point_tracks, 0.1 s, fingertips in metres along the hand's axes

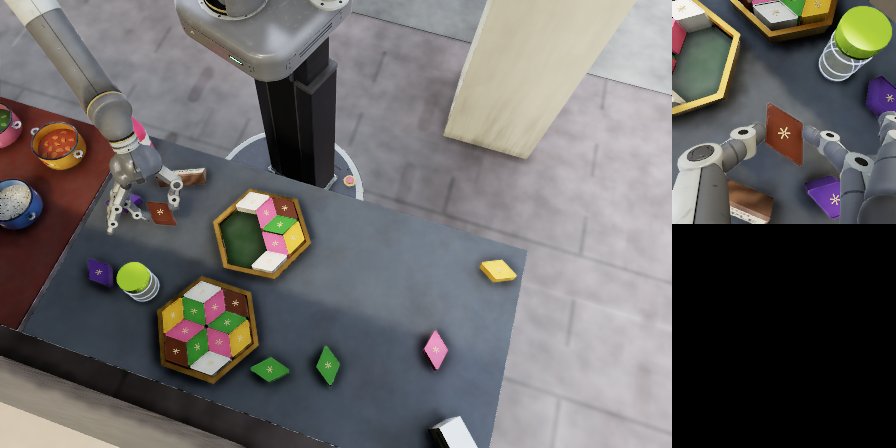R -440 -39 1265, 20 77 60, -91 37 -19, 45, tips 0 -35 176, 30 117 163, 0 33 178, -30 117 163. Camera 2034, 2 -40 -92
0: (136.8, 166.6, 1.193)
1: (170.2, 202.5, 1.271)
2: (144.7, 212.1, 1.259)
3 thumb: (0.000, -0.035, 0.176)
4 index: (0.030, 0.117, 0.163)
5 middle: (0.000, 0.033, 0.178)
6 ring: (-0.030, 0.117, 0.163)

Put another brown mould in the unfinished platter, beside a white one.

0: (147.9, 167.8, 1.163)
1: (178.5, 205.9, 1.239)
2: (158.2, 213.2, 1.230)
3 thumb: (0.000, -0.033, 0.175)
4 index: (0.030, 0.116, 0.164)
5 middle: (0.000, 0.031, 0.177)
6 ring: (-0.030, 0.115, 0.164)
